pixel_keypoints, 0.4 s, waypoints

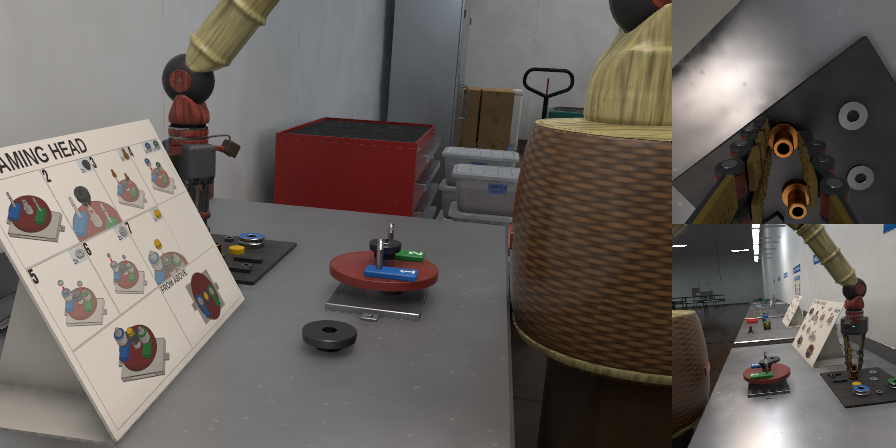R -248 41 1208, -5 97 23, -67 -21 71, 24. Camera 373, 5 -97 -23

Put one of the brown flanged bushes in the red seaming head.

R352430499356537504347532495
